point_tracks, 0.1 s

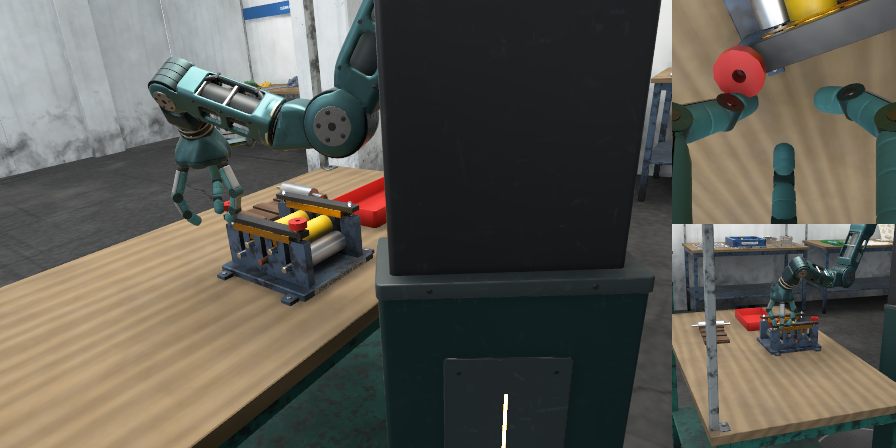R -221 -21 867, 9 93 36, 1 36 -93, 49, tips 0 -31 152, 30 17 152, -30 17 152. Base. Camera 411, -9 -93 -36
0: (201.6, 147.0, 0.824)
1: (218.2, 205.4, 0.900)
2: (209.5, 218.3, 0.835)
3: (0.000, -0.031, 0.152)
4: (0.030, 0.017, 0.152)
5: (-0.030, 0.017, 0.152)
base: (0.000, 0.000, 0.000)

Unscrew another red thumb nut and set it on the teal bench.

0: (214.1, 146.5, 0.818)
1: (230.0, 205.7, 0.892)
2: (222.2, 218.2, 0.829)
3: (0.000, -0.027, 0.151)
4: (0.029, 0.017, 0.152)
